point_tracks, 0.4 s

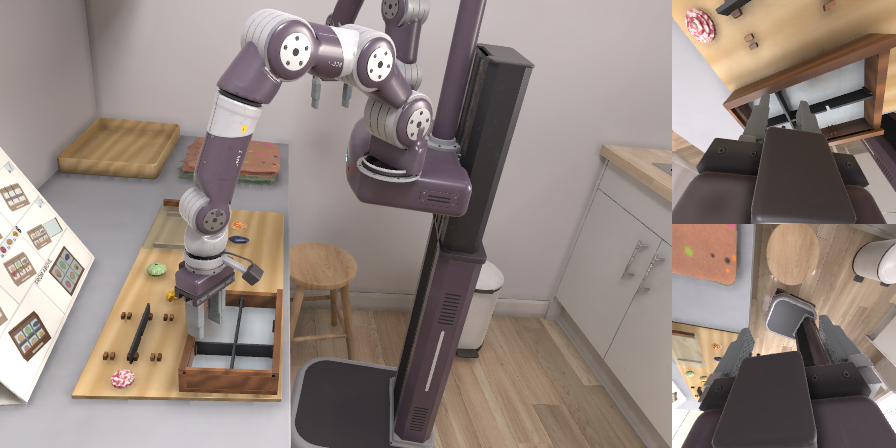R -17 -366 1537, -12 87 47, 87 -14 47, 94. L -230 174 895, -12 87 47, 48 -36 80, 40. Base. Camera 1488, 12 -87 -47
0: (334.1, 62.0, 1.480)
1: (312.7, 102.9, 1.511)
2: (345.7, 102.0, 1.564)
10: (204.5, 264.8, 0.838)
11: (216.3, 313.0, 0.918)
12: (192.8, 330.6, 0.871)
base: (0.000, 0.000, 0.000)

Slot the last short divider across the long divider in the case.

0: (334.3, 62.0, 1.481)
1: (312.8, 102.9, 1.511)
2: (345.8, 102.0, 1.564)
10: (161.0, 258.3, 0.836)
11: (180.9, 311.6, 0.907)
12: (145.7, 319.0, 0.879)
